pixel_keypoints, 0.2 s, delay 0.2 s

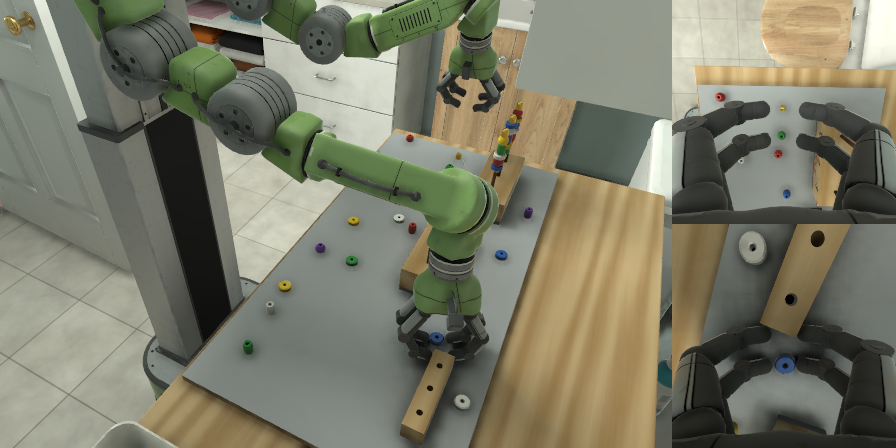R 155 193 759, -1 87 49, -100 -3 4, 22, tips 18 -19 131, 18 20 131, -18 20 130, -18 -20 130. L 290 -262 1090, 14 57 81, 88 30 -36, 26, tips 18 21 131, 18 -21 131, -18 -21 131, -18 21 131. Base. Camera 649, 0 -77 -64

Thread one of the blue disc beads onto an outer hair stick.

R609593503606689503592688502t500512493i500480489m500480490r500520490 L636251500643324499620316501t500500500i500500500r500500500 B500500500
